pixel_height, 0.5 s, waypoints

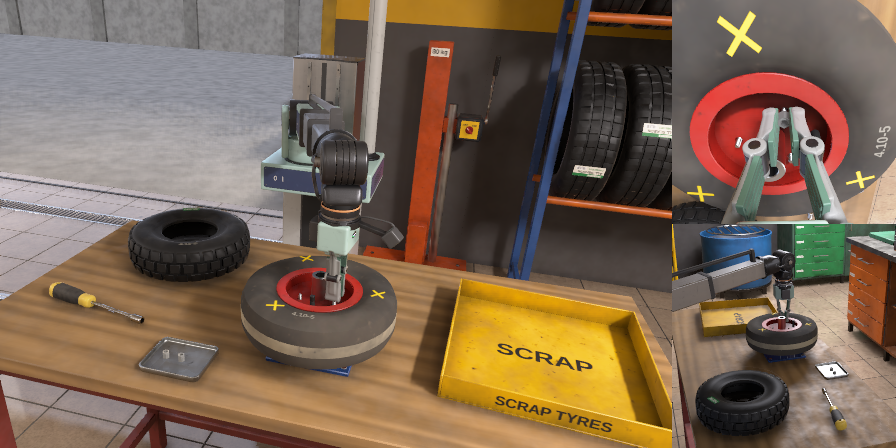R 23 452 779, 0 100 0, -32 0 -95, 9. Base. Camera 586, 2 39 92, 100 -5 0

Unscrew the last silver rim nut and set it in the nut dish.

R332267176500499500491
